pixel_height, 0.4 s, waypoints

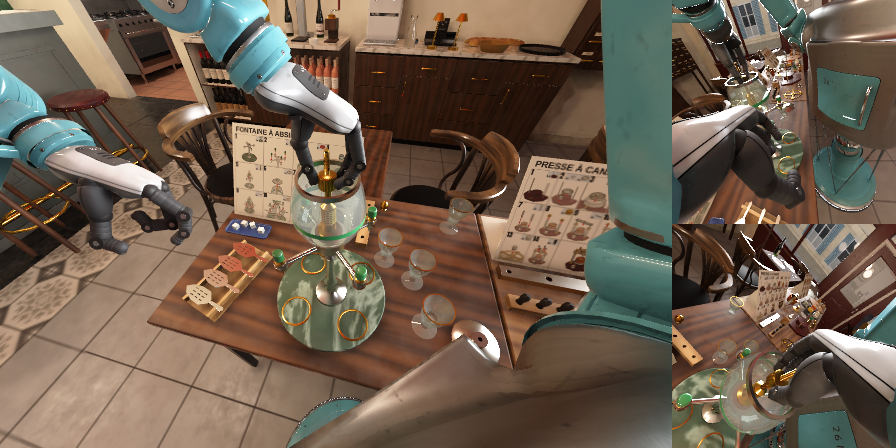R -12 192 267, -1 100 -1, 100 1 -9, 21, tips 13 28 125, 24 64 125, 6 63 125. L -249 246 178, 9 88 -47, -98 -1 -21, 34, tips 15 -13 111, 16 -81 111, 6 -43 74. Base. Camera 574, 0 74 67, 100 0 0

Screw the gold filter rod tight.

R326174382499499501508t501496500i500504500m500505499 L151247327500500500500t500500500i500500500m500500500 B500500500
